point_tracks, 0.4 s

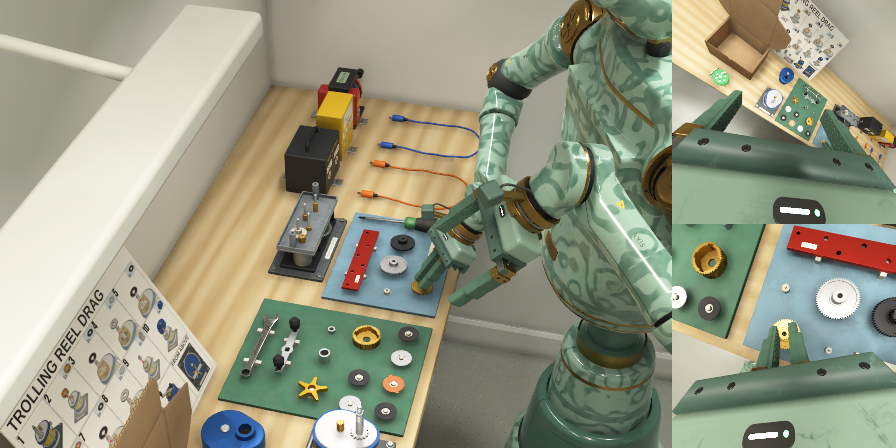R 173 111 2022, -54 74 40, -26 -60 75, 14. L 153 47 1338, -66 51 55, -8 -78 62, 110. Base. Camera 1396, -1 -78 -63
0: (458.1, 234.4, 1.973)
1: (425.2, 284.4, 2.009)
2: (419.7, 273.5, 2.034)
10: (522.0, 211.9, 1.272)
11: (444.5, 220.5, 1.378)
12: (459.7, 300.0, 1.297)
base: (0.000, 0.000, 0.000)

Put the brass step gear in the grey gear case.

0: (436.3, 209.9, 1.961)
1: (401.7, 257.4, 2.005)
2: (399.0, 251.0, 2.020)
10: (522.0, 211.7, 1.272)
11: (444.5, 220.4, 1.378)
12: (459.7, 299.9, 1.297)
